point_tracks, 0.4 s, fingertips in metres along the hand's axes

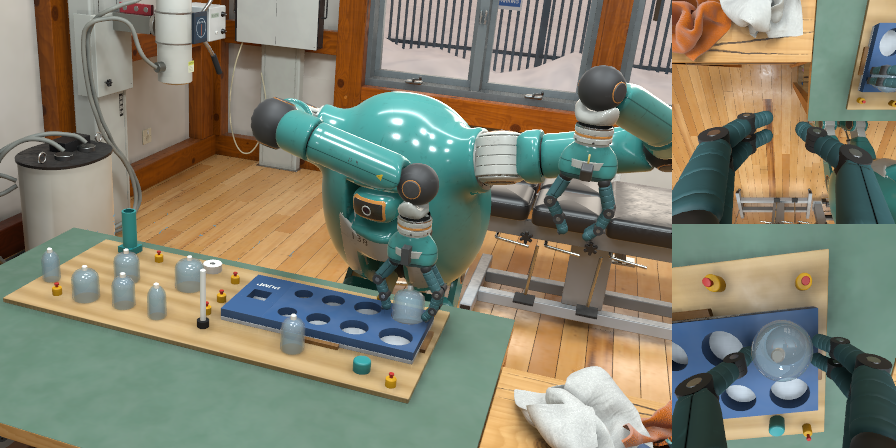R 130 150 1388, -4 93 37, 92 18 -35, 61, tips 0 -40 145, 12 39 147, -12 37 146. L 403 6 1282, -6 93 35, -92 -19 34, 24, tips 0 21 146, 12 -20 147, -12 -20 147. Base. Camera 690, 6 -93 -36
0: (411.8, 244.9, 1.343)
1: (385.7, 300.9, 1.402)
2: (428.4, 310.4, 1.374)
3 thumb: (0.000, -0.040, 0.145)
4 index: (0.012, 0.039, 0.147)
5 middle: (-0.012, 0.037, 0.146)
10: (588.0, 157.8, 1.239)
11: (561.8, 224.3, 1.290)
12: (589.0, 229.3, 1.274)
13 thumb: (0.000, 0.021, 0.146)
14 index: (0.012, -0.020, 0.147)
15 middle: (-0.012, -0.020, 0.147)
base: (0.000, 0.000, 0.000)

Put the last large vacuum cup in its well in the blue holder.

0: (411.4, 238.0, 1.339)
1: (384.2, 294.2, 1.398)
2: (429.1, 304.1, 1.368)
3 thumb: (0.000, -0.041, 0.145)
4 index: (0.012, 0.040, 0.147)
5 middle: (-0.012, 0.040, 0.146)
10: (588.0, 157.9, 1.239)
11: (561.6, 224.3, 1.290)
12: (589.2, 229.5, 1.274)
